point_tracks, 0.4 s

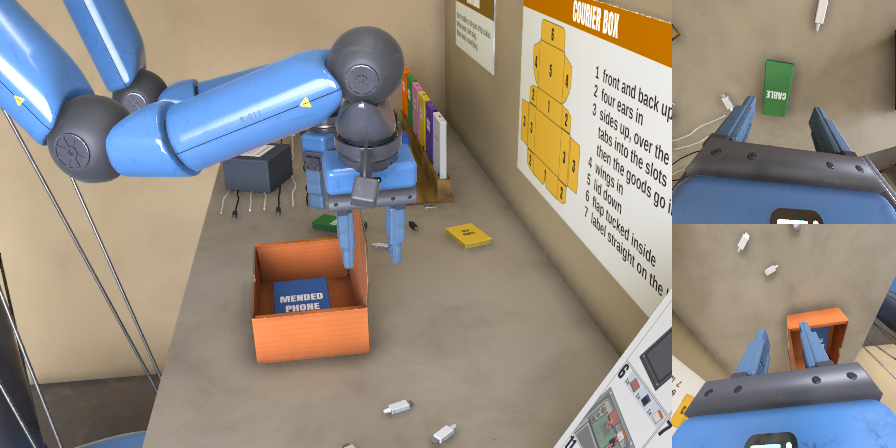R 40 31 842, 5 83 56, -99 11 -7, 44. L -9 -55 1344, 6 92 38, -55 35 -76, 76. Base. Camera 557, -6 -92 -40
0: (367.4, 157.6, 0.775)
1: (397.4, 246.7, 0.844)
2: (342.6, 252.7, 0.839)
10: (325.8, 129.2, 1.298)
11: (315.3, 201.6, 1.308)
12: (344.4, 184.7, 1.381)
base: (0.000, 0.000, 0.000)

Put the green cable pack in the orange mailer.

0: (366.9, 157.4, 0.775)
1: (396.9, 246.5, 0.844)
2: (342.0, 252.5, 0.839)
10: (331.6, 142.4, 1.315)
11: (322.5, 213.6, 1.326)
12: (348.5, 195.8, 1.398)
